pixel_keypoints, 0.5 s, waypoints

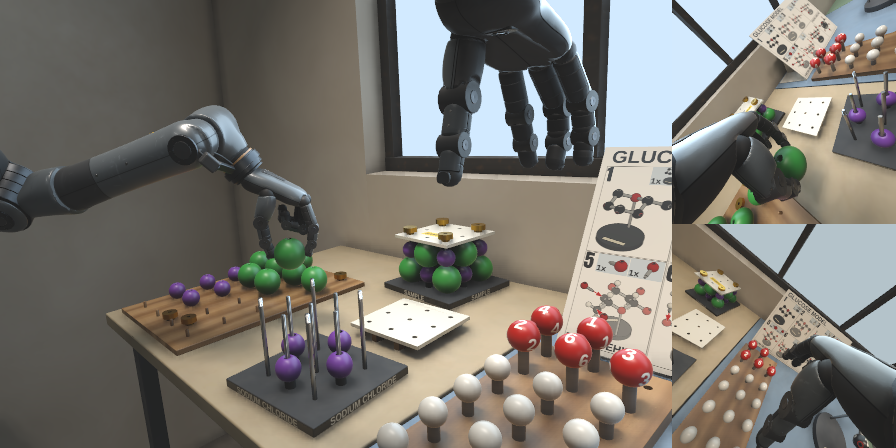R 129 -51 377, 7 98 20, 80 -18 57, 96, tips 17 -13 122, 29 106 123, 6 107 125, -18 107 121. L -74 39 778, 8 98 20, -99 10 -11, 27, tips 16 -16 124, 26 -75 125, 6 -45 64, -13 -42 57. Base. Camera 329, -8 -98 -20

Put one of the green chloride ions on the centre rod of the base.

R661160502613414501703392501 L455390319452524323476521323t503484498i499515497m500500500r500500500 B500500500
